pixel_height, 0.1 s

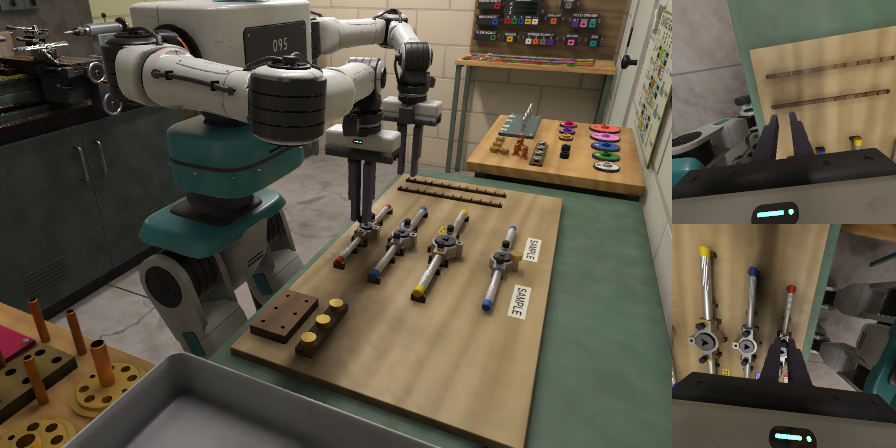R 48 402 849, 0 100 0, -90 0 43, 12. L 171 405 1107, 0 100 0, 90 0 -43, 21. Base. Camera 483, 0 45 90, 100 0 0

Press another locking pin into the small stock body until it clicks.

R360215077500501500494 L407169077 B500500500
